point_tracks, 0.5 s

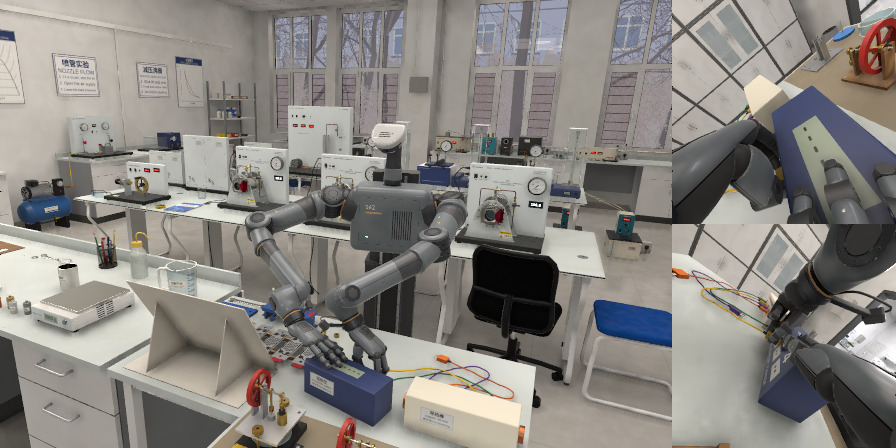R -49 408 1323, 16 99 4, 64 -7 -76, 35, tips 58 103 74, 34 149 88, 6 160 92, -23 150 89. L 87 416 1261, -2 97 23, -85 -14 51, 18, tips 12 -31 122, 25 -64 125, 6 -66 124, -14 -43 56. Base. Camera 780, 2 -97 -26
0: (311.2, 324.4, 1.318)
1: (312.1, 363.8, 1.344)
2: (323.9, 366.9, 1.302)
3: (0.058, 0.103, 0.074)
4: (0.034, 0.149, 0.088)
5: (0.006, 0.160, 0.092)
6: (-0.023, 0.150, 0.089)
10: (368.7, 334.9, 1.234)
11: (360.9, 373.1, 1.271)
12: (373.3, 377.3, 1.252)
13: (0.012, -0.031, 0.122)
14: (0.025, -0.064, 0.125)
15: (0.006, -0.066, 0.124)
16: (-0.014, -0.043, 0.056)
base: (0.000, 0.000, 0.000)

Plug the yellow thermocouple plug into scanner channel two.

0: (312.7, 315.9, 1.298)
1: (313.5, 354.8, 1.327)
2: (321.2, 357.6, 1.303)
3: (0.058, 0.103, 0.075)
4: (0.031, 0.130, 0.109)
5: (0.006, 0.136, 0.117)
6: (-0.020, 0.134, 0.108)
10: (368.3, 334.3, 1.238)
11: (362.9, 373.3, 1.270)
12: (370.3, 376.0, 1.258)
13: (0.022, -0.071, 0.102)
14: (0.023, -0.041, 0.115)
15: (0.006, -0.045, 0.114)
16: (-0.013, -0.043, 0.056)
base: (0.000, 0.000, -0.003)
